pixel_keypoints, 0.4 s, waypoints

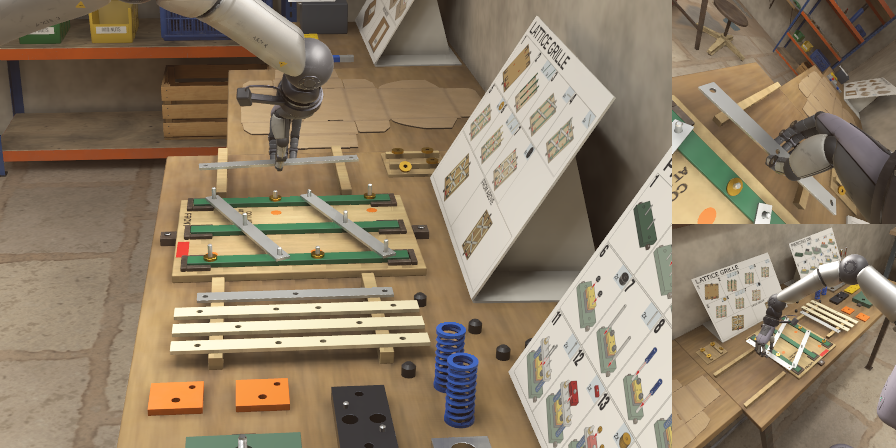R -86 -96 1633, -11 92 38, -16 -40 90, 15, tips 13 26 104, 18 54 105, 3 54 105, -11 54 102. Base. Camera 628, 1 -92 -40

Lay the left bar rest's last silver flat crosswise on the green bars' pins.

R435296459432421460423415450t500517494i499488496m500495498r500498499 B500500500
